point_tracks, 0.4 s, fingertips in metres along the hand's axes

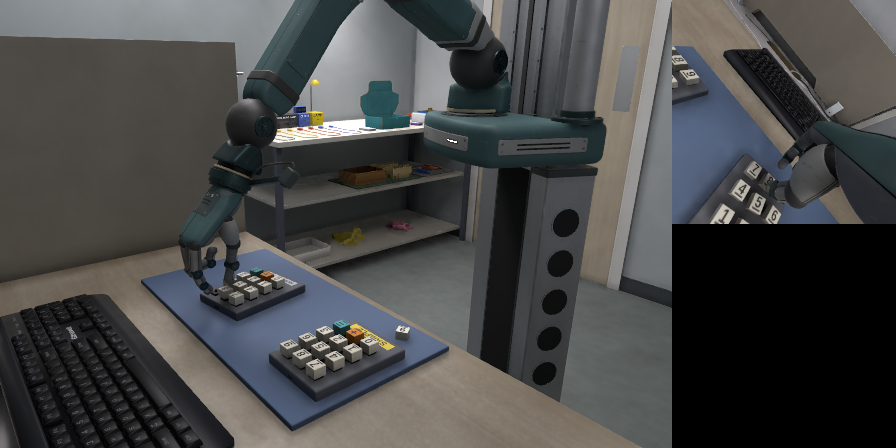R -176 84 752, 8 89 44, -70 36 -61, 10, tips 15 29 124, 15 66 126, 7 43 74. Camera 365, 0 -95 -30
0: (201.2, 206.4, 0.700)
1: (225.6, 275.0, 0.761)
2: (208.4, 283.7, 0.743)
3 thumb: (0.015, 0.029, 0.124)
4 index: (0.015, 0.066, 0.126)
5 middle: (0.007, 0.043, 0.074)

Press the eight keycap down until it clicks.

0: (204.5, 211.3, 0.705)
1: (219.3, 283.7, 0.759)
2: (201.4, 290.4, 0.738)
3 thumb: (0.015, 0.028, 0.125)
4 index: (0.015, 0.065, 0.126)
